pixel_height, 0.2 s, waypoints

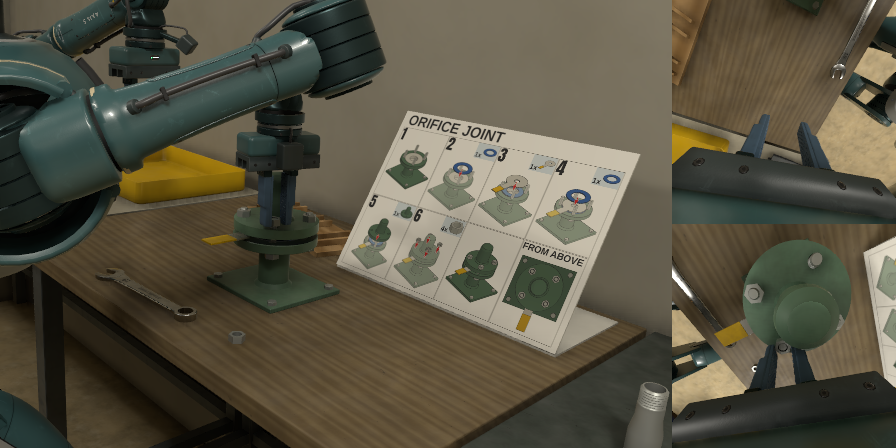R -66 281 989, 1 100 -1, 85 -1 52, 21. L -309 190 1204, 0 100 0, -61 0 -79, 40. Base. Camera 412, 2 28 96, 100 -8 0

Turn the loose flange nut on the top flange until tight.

R273216131501559499494 L145119223500499500501 B500500500
